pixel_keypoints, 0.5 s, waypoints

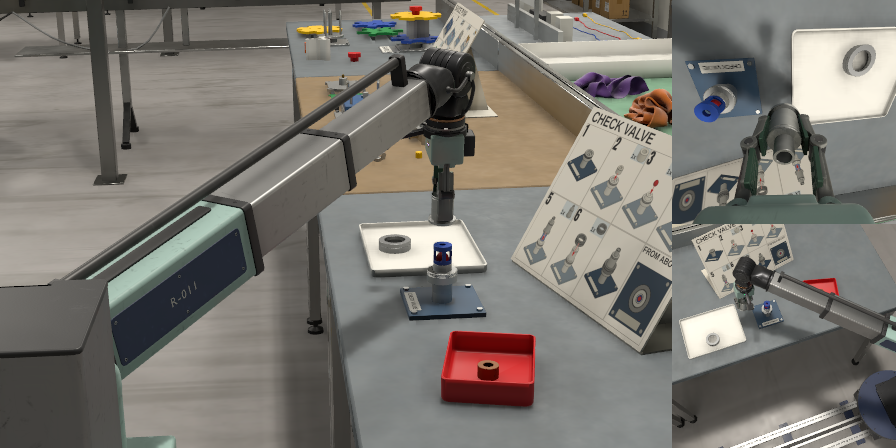R 175 -30 1838, 1 91 42, -7 -42 90, 36. Base. Camera 673, -2 -95 -31

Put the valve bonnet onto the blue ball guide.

R609387436606496452605486434 B499500500
